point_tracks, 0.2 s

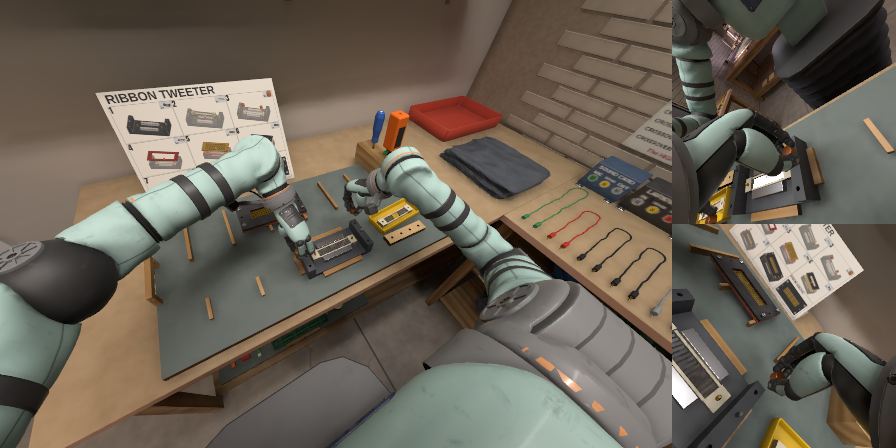R 44 -38 587, -7 63 77, -63 -63 46, 9, tips 13 28 104, 18 49 105, 3 49 106. L -86 60 496, -7 64 77, -75 -54 38, 9, tips 13 -29 104, 18 -50 105, 3 -49 105. Base. Camera 515, 7 -64 -77
0: (359.0, 171.2, 0.494)
1: (355.5, 211.6, 0.580)
2: (348.3, 205.1, 0.593)
3: (0.013, 0.028, 0.104)
4: (0.018, 0.049, 0.105)
5: (0.003, 0.049, 0.106)
10: (291.9, 213.7, 0.404)
11: (291.7, 246.2, 0.502)
12: (300.6, 253.8, 0.491)
13: (0.013, -0.029, 0.104)
14: (0.018, -0.050, 0.105)
15: (0.003, -0.049, 0.105)
base: (0.000, 0.000, 0.000)

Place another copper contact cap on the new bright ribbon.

0: (361.0, 184.4, 0.470)
1: (355.9, 223.7, 0.558)
2: (350.6, 218.8, 0.567)
3: (0.014, 0.036, 0.102)
4: (0.017, 0.043, 0.104)
5: (0.004, 0.046, 0.104)
10: (308.2, 208.4, 0.419)
11: (306.2, 241.8, 0.515)
12: (312.5, 246.9, 0.508)
13: (0.013, -0.034, 0.102)
14: (0.017, -0.047, 0.104)
15: (0.003, -0.046, 0.104)
